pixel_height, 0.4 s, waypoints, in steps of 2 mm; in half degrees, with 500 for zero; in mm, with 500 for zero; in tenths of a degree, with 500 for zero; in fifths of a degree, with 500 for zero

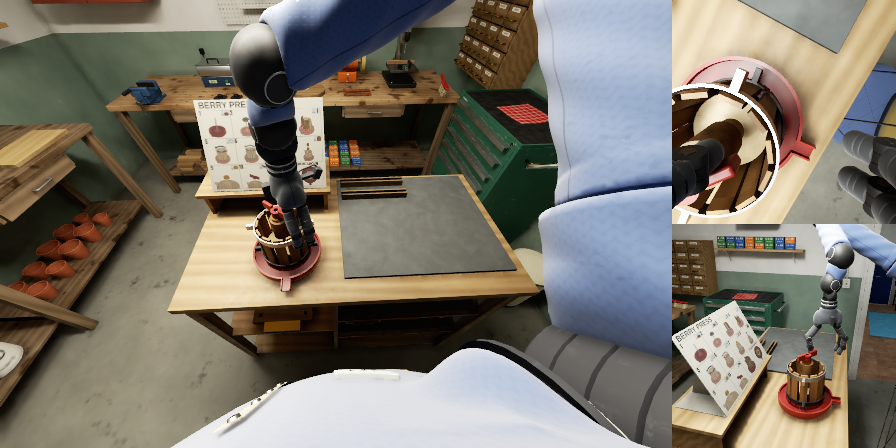R -108 448 370, -1 100 0, 44 0 -90, 92, tips 0 -59 177, 15 55 178, -15 55 178. Base. Head -10 50. Camera 1544, 0 77 64, 100 0 0

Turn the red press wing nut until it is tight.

R271230547499489499497t500503499i500500500m500500500 B500500499
